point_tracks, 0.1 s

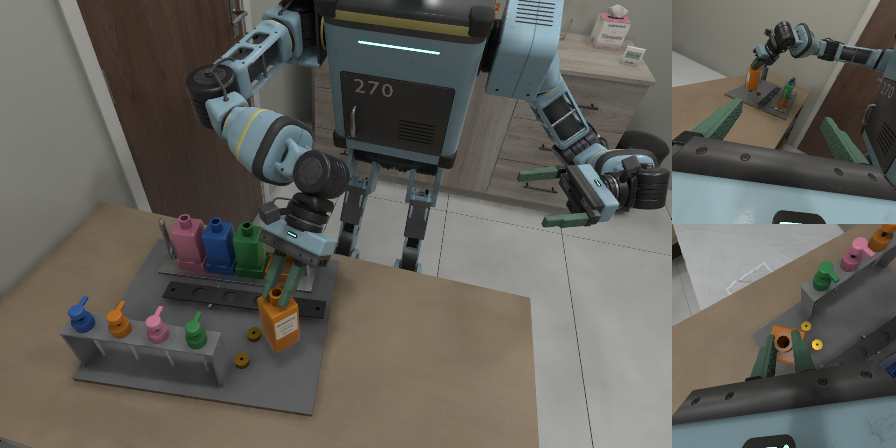R -97 116 710, -36 93 13, -85 -38 37, 22. L 376 -49 808, -100 9 -3, -9 -74 67, 110. Base. Camera 1560, 3 -73 -69
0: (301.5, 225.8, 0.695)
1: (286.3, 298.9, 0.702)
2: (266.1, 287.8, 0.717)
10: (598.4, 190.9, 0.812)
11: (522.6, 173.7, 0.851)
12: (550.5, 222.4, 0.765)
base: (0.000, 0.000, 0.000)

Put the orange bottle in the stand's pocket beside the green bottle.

0: (294.8, 218.3, 0.707)
1: (284.9, 290.7, 0.714)
2: (267.3, 284.3, 0.723)
10: (598.5, 191.1, 0.812)
11: (522.7, 173.9, 0.851)
12: (550.6, 222.6, 0.765)
